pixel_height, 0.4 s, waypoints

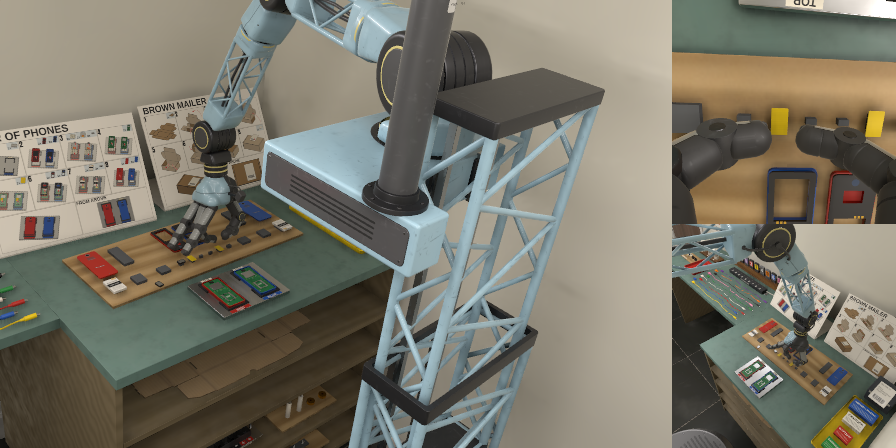R -177 978 1601, 12 98 -17, -70 -4 -71, 17, tips 0 -21 158, 30 123 158, 0 19 160, -30 122 159. Camera 1022, 7 49 87, 99 -13 0

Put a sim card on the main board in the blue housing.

R218246020500500500499t500500499i500502499m500500500r500503497
